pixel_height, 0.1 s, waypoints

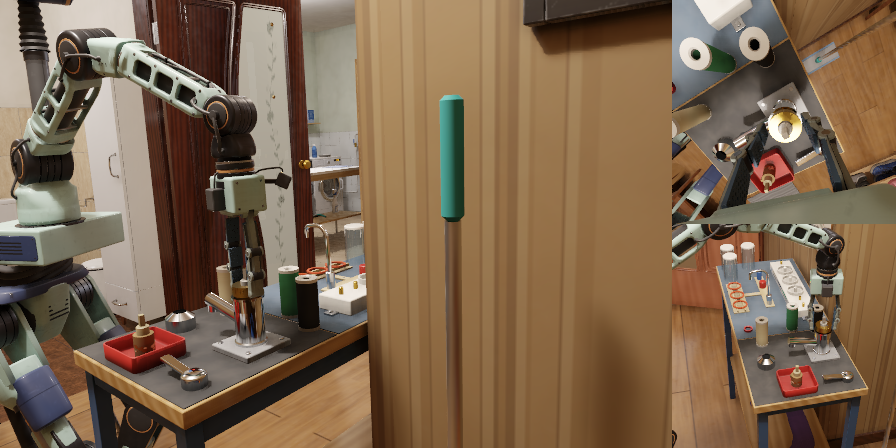R -168 241 865, 1 100 0, 57 -1 -82, 60. Camera 365, -1 17 99, 100 5 0

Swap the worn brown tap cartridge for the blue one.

R245279123499421500500
